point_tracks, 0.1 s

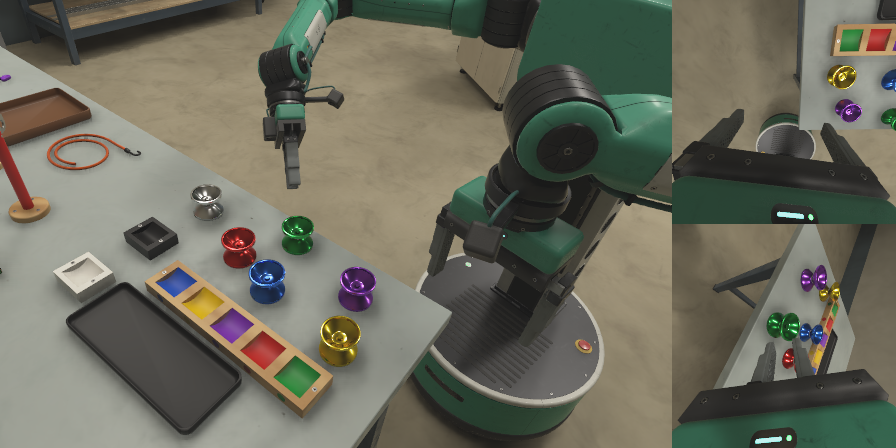R -76 -77 815, 9 99 -9, 19 -11 -98, 24. L 156 78 494, -7 75 65, -66 -53 54, 110. Camera 569, 7 -75 -65
0: (286.5, 114.0, 0.826)
1: (291.0, 181.9, 0.836)
2: (293.4, 176.9, 0.793)
10: (516.7, 209.2, 0.415)
11: (433.1, 260.8, 0.528)
12: (533.5, 335.2, 0.459)

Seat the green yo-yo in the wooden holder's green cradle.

0: (286.2, 114.7, 0.826)
1: (290.8, 182.6, 0.837)
2: (293.2, 177.6, 0.793)
10: (516.8, 209.2, 0.415)
11: (433.1, 260.7, 0.528)
12: (533.4, 335.2, 0.459)
